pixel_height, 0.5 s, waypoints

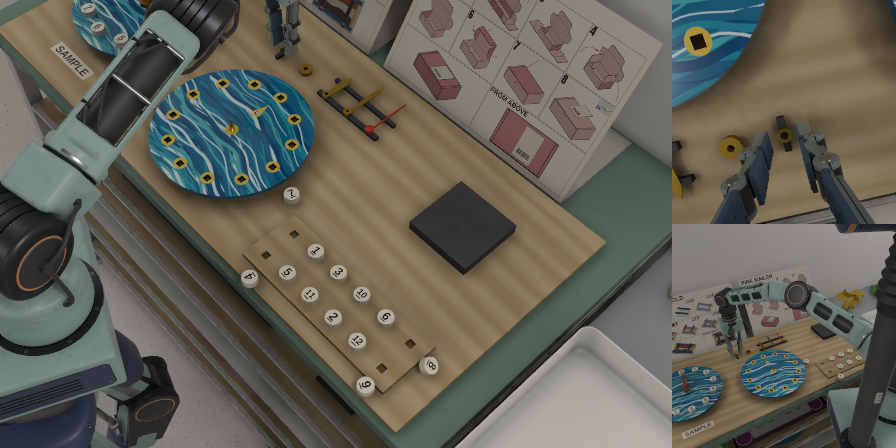R -95 1141 1184, -1 100 0, -68 0 74, 28. Base. Camera 1192, 0 83 56, 100 0 0

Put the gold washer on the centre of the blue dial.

R283043038500500500500 B500500500
